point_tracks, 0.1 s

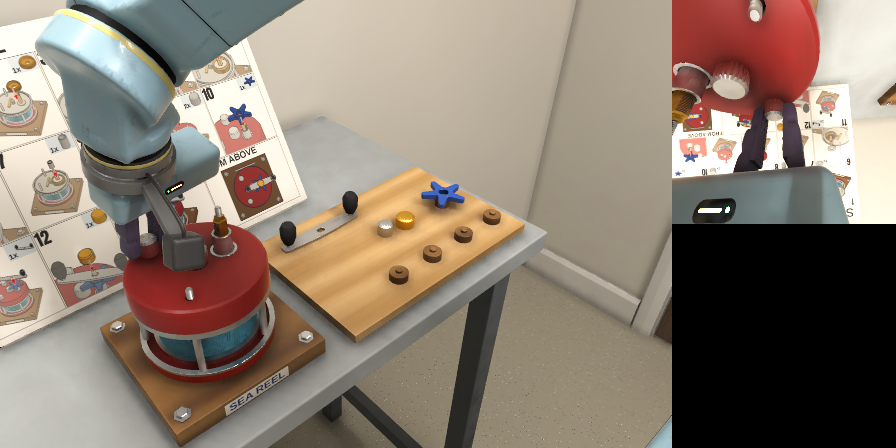R -179 16 516, -20 67 71, -64 46 -61, 18. Camera 449, -1 -80 -59
0: (127.2, 136.3, 0.430)
1: (152.2, 230.5, 0.528)
2: (116.6, 250.7, 0.504)

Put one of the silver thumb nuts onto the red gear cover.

0: (104.2, 140.5, 0.423)
1: (144.2, 235.9, 0.520)
2: (121.3, 241.5, 0.513)
